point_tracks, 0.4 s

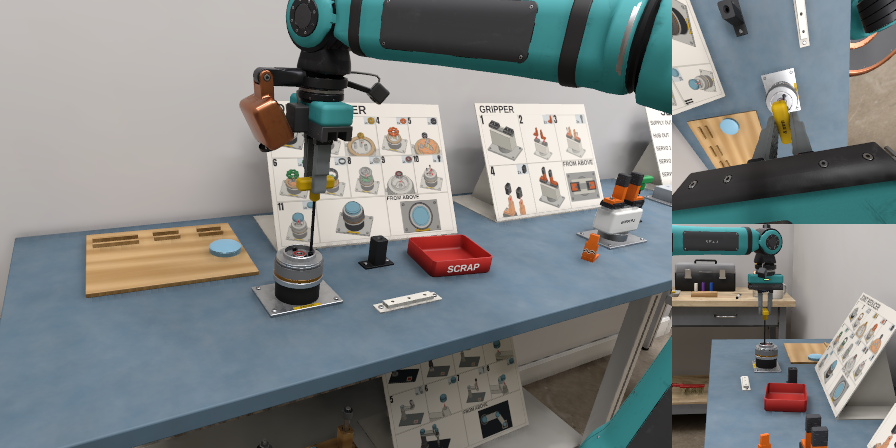R -31 -62 719, -8 92 37, 47 37 -80, 17. Camera 1258, 8 -93 -37
0: (319.7, 98.3, 0.674)
1: (308.5, 177.6, 0.733)
2: (319.4, 185.1, 0.704)

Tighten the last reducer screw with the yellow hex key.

0: (320.7, 99.3, 0.674)
1: (305.1, 181.3, 0.718)
2: (324.4, 183.2, 0.717)
